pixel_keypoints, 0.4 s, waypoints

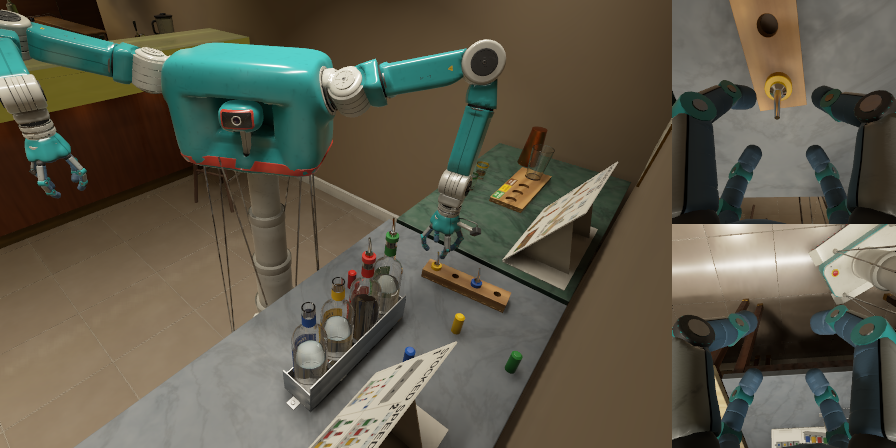R -641 -92 882, -1 81 59, 100 2 -2, 56, tips 0 -35 123, 34 0 123, 0 35 123, -35 0 123. L 305 68 1094, -2 80 60, 1 60 -80, 58, tips 0 36 123, 36 0 123, 0 -36 123, -35 0 123. Base. Camera 814, 2 -81 -59

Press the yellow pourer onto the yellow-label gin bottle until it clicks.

R208370500213440500247441500t500500500i500500500m500500500r500500500 L611490510605550514600527506t500495500i496500500m500505500r505500500 B500500500
